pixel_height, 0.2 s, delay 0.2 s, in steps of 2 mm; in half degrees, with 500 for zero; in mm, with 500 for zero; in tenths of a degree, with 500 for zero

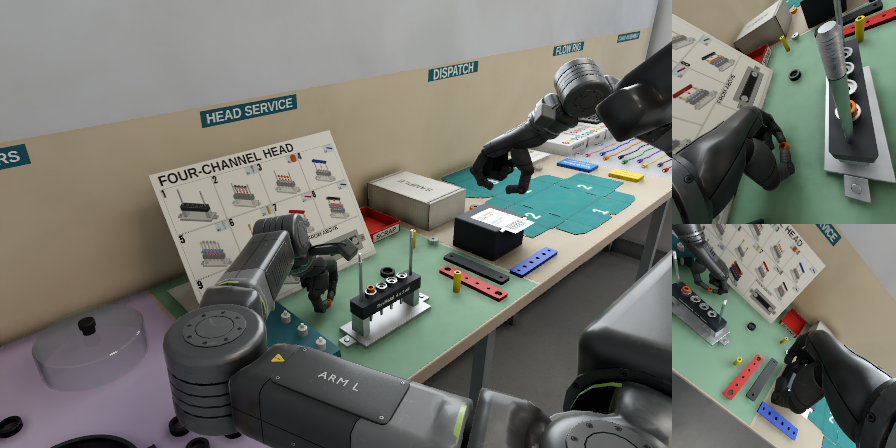R 288 338 829, 0 100 0, -77 0 64, 12, tips 17 28 107, 18 66 108, 6 43 74, -10 41 66, -22 39 59. L -37 527 757, 8 100 -2, -30 0 -95, 2, tips 18 -34 106, 18 -58 108, 6 -44 67, -10 -41 60, -21 -40 54. Base. Camera 1390, -2 43 90, 100 4 0

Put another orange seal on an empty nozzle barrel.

R499192526500500500499t500500500i500499500m500500500r500500499l500500500 L331260480506487500498t500498499i501503498m500500500r500500500l500500500 B500500500
